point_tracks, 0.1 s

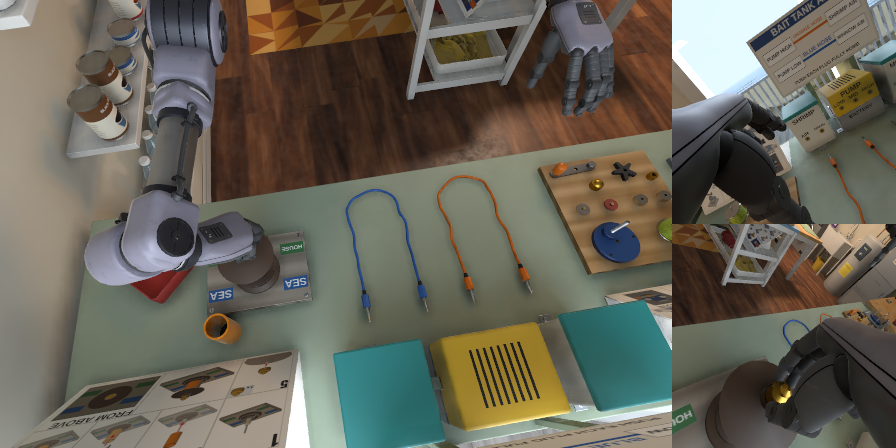R -178 44 638, 4 42 91, 76 -61 25, 22, tips 15 28 124, 22 64 124, 5 66 124, -12 43 56, -28 41 51. L 377 -227 610, 2 74 67, -18 -66 73, 96, tips 15 12 123, 26 -105 124, 5 -106 125, -16 -106 122, -40 -102 103. Base. Camera 740, -4 -42 -91
0: (214.0, 218.9, 0.529)
1: (227.9, 254.6, 0.632)
2: (246.8, 240.3, 0.643)
3: (0.015, 0.028, 0.124)
4: (0.022, 0.064, 0.124)
5: (0.005, 0.066, 0.124)
6: (-0.012, 0.043, 0.056)
7: (-0.028, 0.041, 0.051)
10: (581.9, 14.5, 0.530)
11: (531.0, 81.1, 0.653)
12: (573.2, 106.7, 0.568)
13: (0.015, 0.012, 0.123)
14: (0.026, -0.105, 0.124)
15: (0.005, -0.106, 0.125)
16: (-0.016, -0.106, 0.122)
17: (-0.040, -0.102, 0.103)
base: (0.000, 0.000, 0.000)

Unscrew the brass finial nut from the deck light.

0: (214.7, 219.0, 0.529)
1: (227.6, 254.9, 0.632)
2: (247.6, 239.8, 0.643)
3: (0.015, 0.028, 0.123)
4: (0.022, 0.066, 0.124)
5: (0.005, 0.067, 0.124)
7: (-0.028, 0.041, 0.050)
10: (582.0, 14.5, 0.530)
11: (531.2, 81.1, 0.653)
12: (573.4, 106.7, 0.568)
